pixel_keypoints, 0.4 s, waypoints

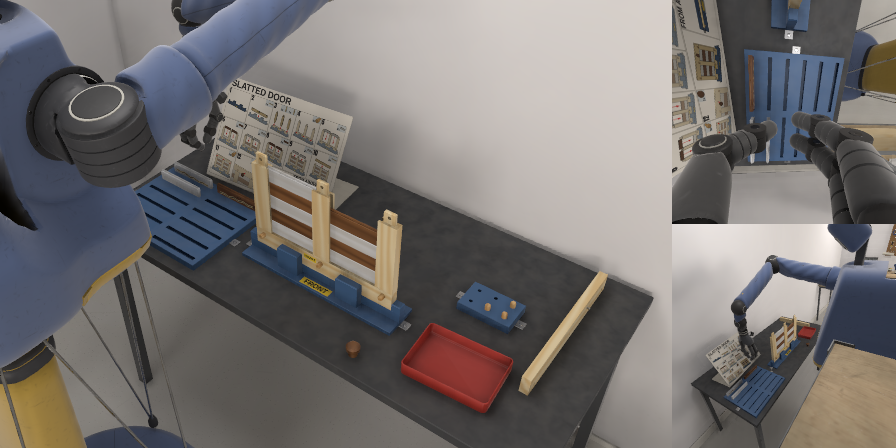R -352 -222 1982, -6 82 57, -60 42 -68, 16, tips 0 -20 177, 15 19 178, -15 19 178. Base. Camera 1331, 0 -77 -64

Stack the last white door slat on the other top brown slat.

R339329560347382560336391558t500501500i500500500m500500500 B500500500
